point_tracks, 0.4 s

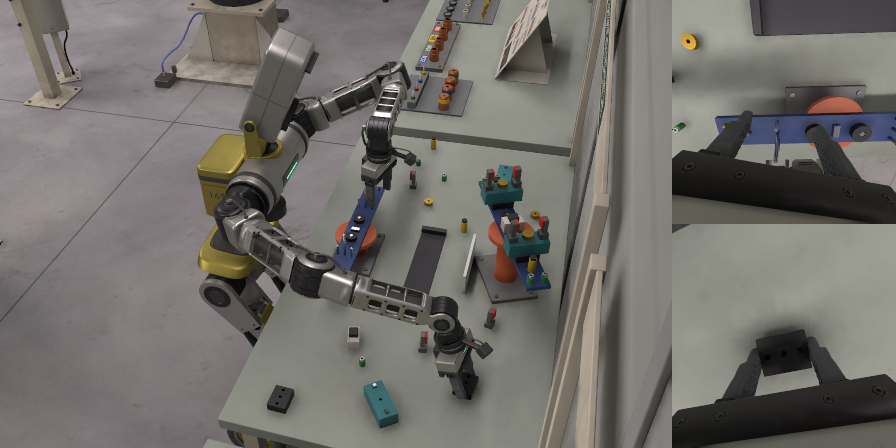R 291 357 1631, 32 80 51, -43 60 -68, 55. L 117 -81 1964, 3 76 65, -53 56 -64, 77. Base. Camera 2206, -5 -76 -64
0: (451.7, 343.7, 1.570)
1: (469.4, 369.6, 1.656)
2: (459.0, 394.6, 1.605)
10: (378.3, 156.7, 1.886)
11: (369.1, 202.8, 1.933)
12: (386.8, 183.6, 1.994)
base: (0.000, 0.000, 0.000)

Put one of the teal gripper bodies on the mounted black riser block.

0: (451.7, 341.9, 1.566)
1: (468.9, 369.6, 1.649)
2: (459.8, 391.4, 1.605)
10: (408.4, 148.7, 1.930)
11: (410.0, 199.3, 1.956)
12: (399.2, 171.7, 2.055)
